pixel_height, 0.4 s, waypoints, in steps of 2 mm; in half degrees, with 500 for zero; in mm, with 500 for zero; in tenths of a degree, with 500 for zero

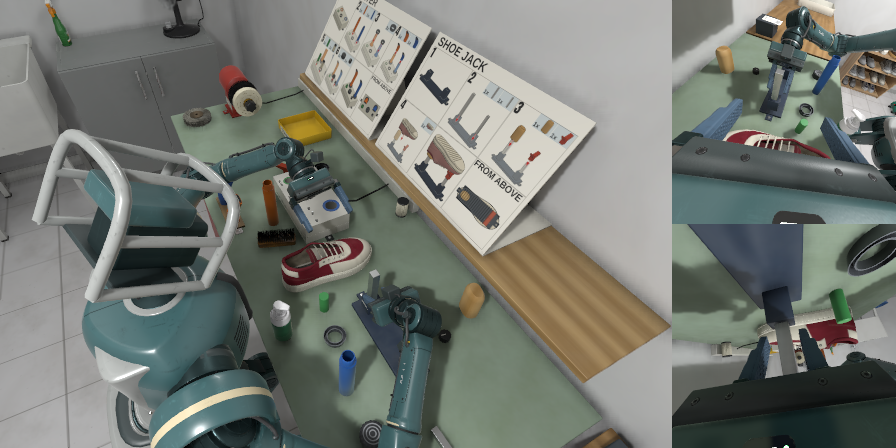R 104 859 569, -35 62 70, -89 0 -45, 41. L -15 731 717, 50 46 -73, -83 0 -56, 110. Base. Camera 1749, 0 72 69, 100 0 0

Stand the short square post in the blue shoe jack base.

R388299464499499496503 L328217509 B500500500
